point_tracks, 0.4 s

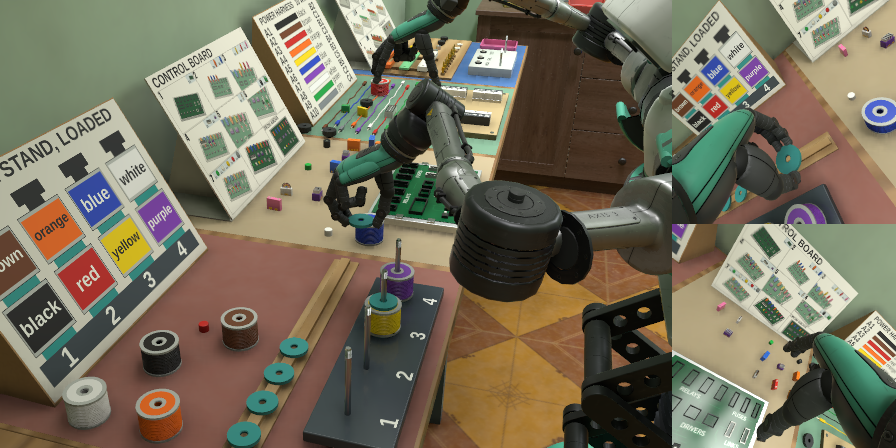R 138 -283 1402, 0 89 47, -95 -14 27, 96, tips 15 -12 123, 23 106 124, 6 106 125, -10 40 67, -21 39 60. L 38 -10 1115, -1 89 46, 96 14 -25, 33, tips 15 -21 124, 24 -69 125, 6 -69 125, -10 -40 61, -21 -39 55. Base. Camera 1436, 0 -88 -47
0: (408.2, 15.3, 1.346)
1: (435.0, 80.5, 1.386)
2: (376.7, 75.6, 1.418)
3: (0.015, -0.012, 0.123)
4: (0.023, 0.106, 0.124)
5: (0.006, 0.106, 0.125)
6: (-0.010, 0.040, 0.067)
7: (-0.021, 0.039, 0.060)
10: (362.0, 144.0, 1.059)
11: (376.4, 219.0, 1.108)
12: (343.3, 214.1, 1.121)
13: (0.015, -0.021, 0.124)
14: (0.024, -0.069, 0.125)
15: (0.006, -0.069, 0.125)
16: (-0.010, -0.040, 0.061)
17: (-0.021, -0.039, 0.055)
base: (0.000, 0.000, 0.000)

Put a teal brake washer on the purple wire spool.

0: (408.2, 15.4, 1.346)
1: (435.0, 80.6, 1.386)
2: (376.7, 75.7, 1.418)
6: (-0.010, 0.040, 0.066)
10: (401.7, 138.6, 0.992)
11: (410.5, 218.0, 1.043)
12: (384.9, 214.4, 1.052)
13: (0.016, -0.035, 0.121)
14: (0.023, -0.062, 0.124)
15: (0.006, -0.062, 0.123)
16: (-0.010, -0.041, 0.057)
17: (-0.021, -0.040, 0.052)
